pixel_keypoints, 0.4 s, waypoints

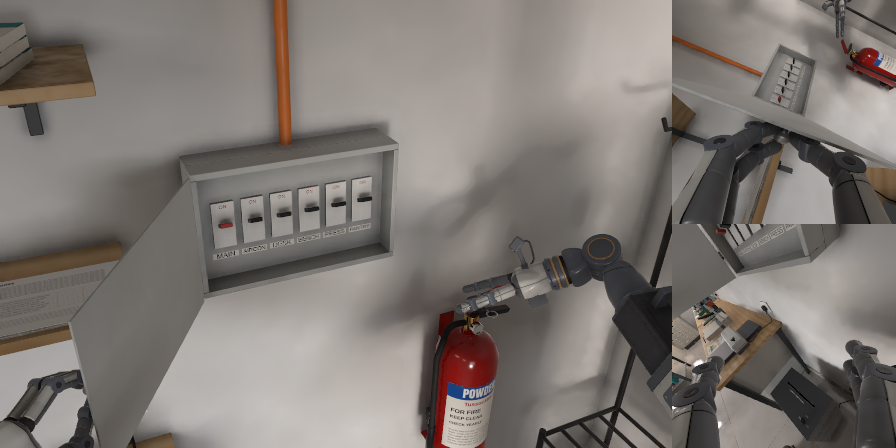R 245 141 1134, -89 34 30, 30 -6 95, 126, tips 0 -75 146, 12 74 147, -12 74 147. L -295 198 725, 34 -45 83, 31 88 35, 6, tips 0 13 146, 12 -12 146, -12 -9 145. Camera 1833, 0 -88 -47

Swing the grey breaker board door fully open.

R694582500 L170861499258772505240723493t500511500i500488501m500487502
